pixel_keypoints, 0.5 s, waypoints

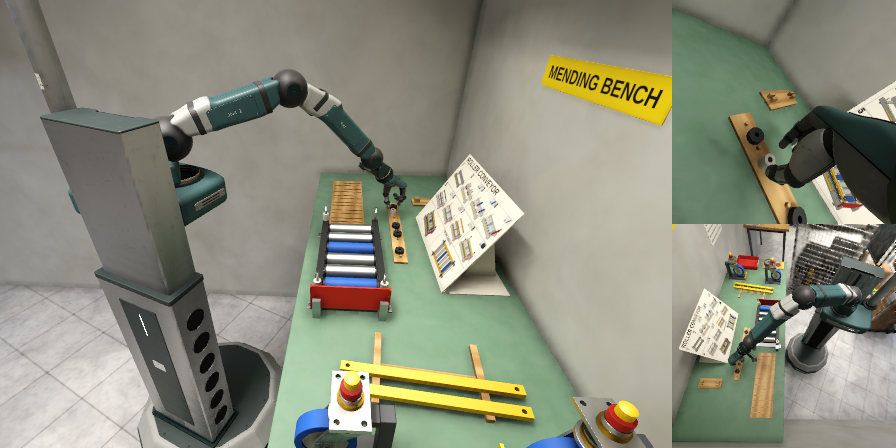R 221 -77 1288, 1 85 53, 92 -21 32, 18, tips 15 24 124, 16 70 125, 6 43 75. Base. Camera 654, 2 -86 -52

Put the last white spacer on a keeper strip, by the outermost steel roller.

R558434510553478511559476508t500505500i500494500m500500500 B500500500
